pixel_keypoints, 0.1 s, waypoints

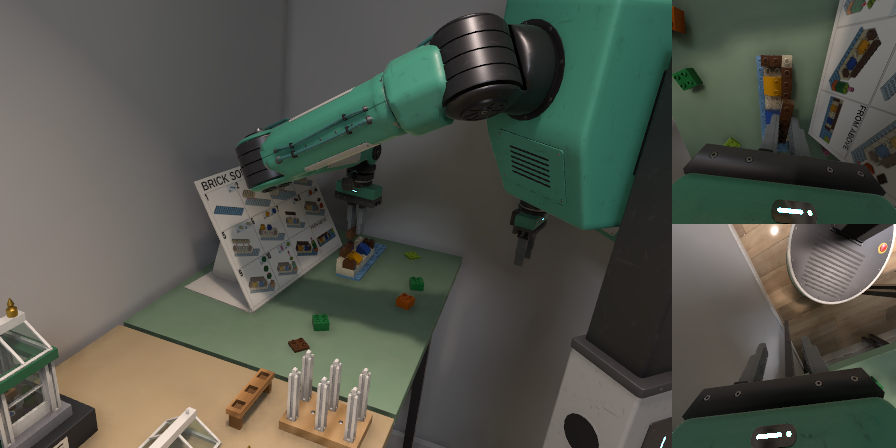R 463 82 1268, -7 93 37, -61 26 -75, 50. L 50 10 1319, -7 92 38, -85 -25 47, 15. Base. Camera 608, 7 -92 -38

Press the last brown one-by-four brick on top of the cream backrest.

R695480500689541500680554500 L525437516517500514526504519 B500500500
